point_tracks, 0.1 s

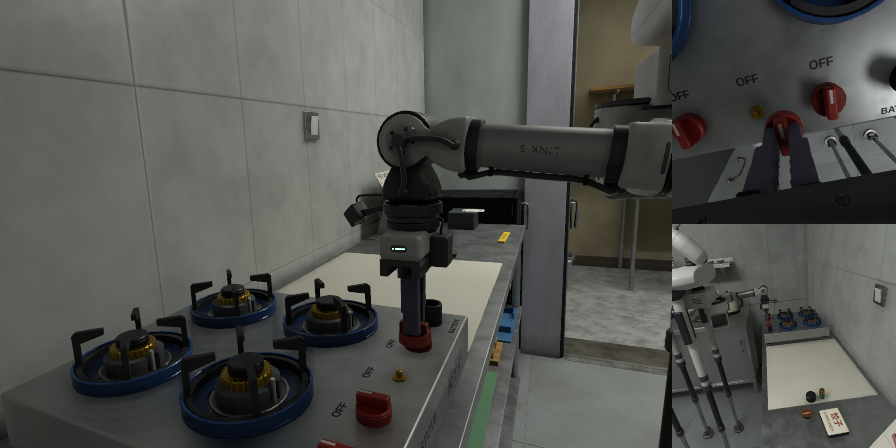R 98 122 537, 4 98 17, 44 -17 88, 11. Base. Camera 372, -5 -98 -18
0: (412.0, 226.5, 0.516)
1: (409.9, 325.0, 0.523)
2: (416.6, 315.9, 0.550)
base: (0.000, 0.000, 0.000)

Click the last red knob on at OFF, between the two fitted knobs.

0: (410.2, 227.3, 0.514)
1: (409.3, 324.7, 0.526)
2: (413.8, 318.6, 0.543)
